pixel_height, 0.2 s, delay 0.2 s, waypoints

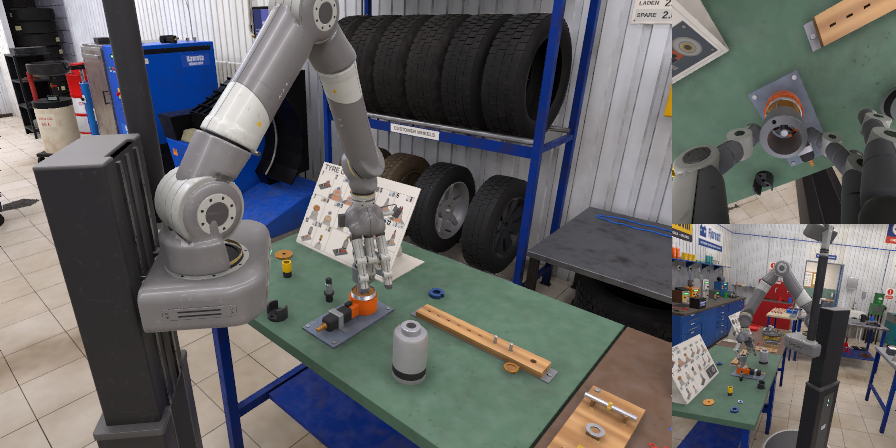R 60 610 1107, 1 100 -1, 26 -1 -96, 53, tips 0 -40 176, 30 100 175, 0 37 178, -30 99 175. Base. Camera 752, -1 40 91, 100 2 0

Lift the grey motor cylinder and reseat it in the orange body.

R363265141500499500485t500516496i500500500m500477493r500500500 B501500500
